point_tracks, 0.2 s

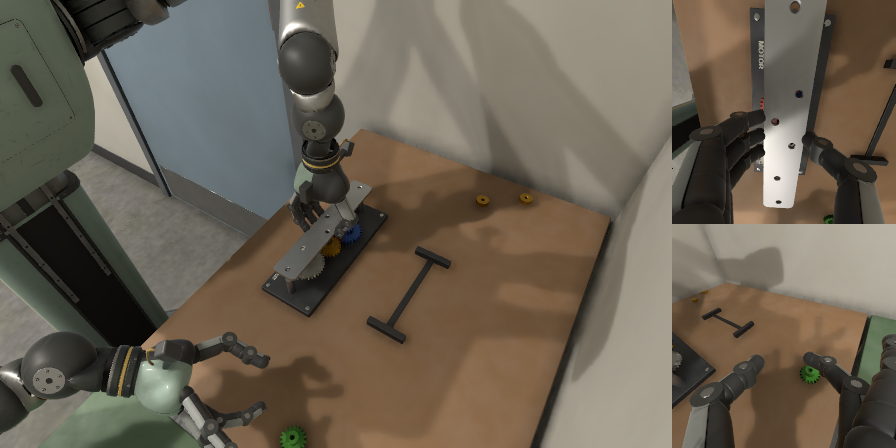R -108 214 579, 94 20 28, 4 75 -66, 44, tips 0 -32 145, 23 102 129, 0 30 147, -23 102 129. L -18 -1 793, 3 66 75, 83 40 -39, 40, tips 0 29 144, 23 -28 146, 0 -28 146, -23 -28 146. Base. Camera 1527, -5 -66 -75
0: (160.0, 373.5, 0.546)
1: (256.4, 359.9, 0.601)
2: (252.3, 407.3, 0.558)
3: (0.000, -0.032, 0.145)
4: (0.023, 0.102, 0.129)
5: (0.000, 0.030, 0.147)
6: (-0.023, 0.102, 0.129)
10: (321.3, 173.7, 0.703)
11: (338.5, 229.4, 0.781)
12: (311.7, 216.2, 0.805)
13: (0.000, 0.029, 0.144)
14: (0.023, -0.028, 0.146)
15: (0.000, -0.028, 0.146)
16: (-0.023, -0.028, 0.146)
base: (0.000, 0.000, 0.000)

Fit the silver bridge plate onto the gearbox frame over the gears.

0: (159.9, 373.4, 0.546)
1: (256.2, 359.5, 0.601)
2: (252.1, 407.6, 0.558)
10: (321.4, 174.1, 0.703)
11: (335.2, 228.1, 0.784)
12: (314.9, 218.1, 0.802)
13: (0.000, 0.004, 0.135)
14: (0.023, -0.014, 0.142)
15: (0.000, -0.012, 0.143)
16: (-0.023, -0.012, 0.142)
